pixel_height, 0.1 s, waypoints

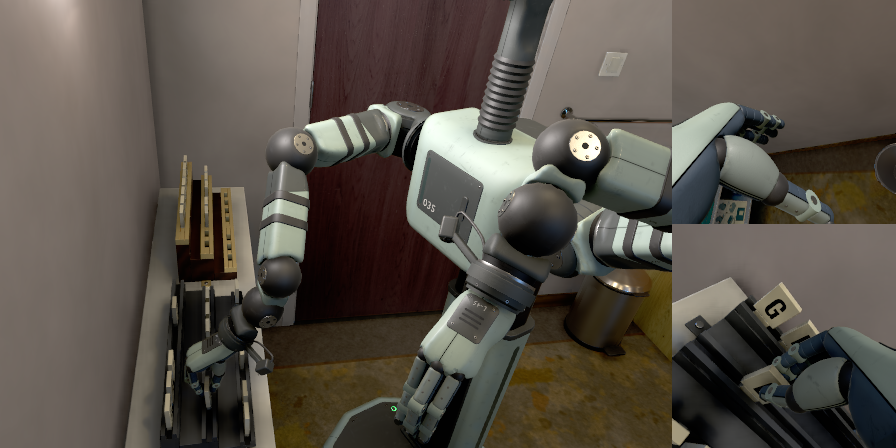R -156 782 623, -1 100 1, -98 0 -20, 5, tips 13 30 106, 20 47 106, 6 47 106, -8 34 55. L 143 429 356, 0 100 0, 67 0 74, 81, tips 13 10 103, 18 -89 104, 3 -89 105, -11 -90 102. Base. Camera 862, 5 55 83, 100 -10 0

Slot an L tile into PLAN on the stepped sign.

R206385081500500500495t500505498i500499499m499498498r500500500 L432389433500501500500 B500500500
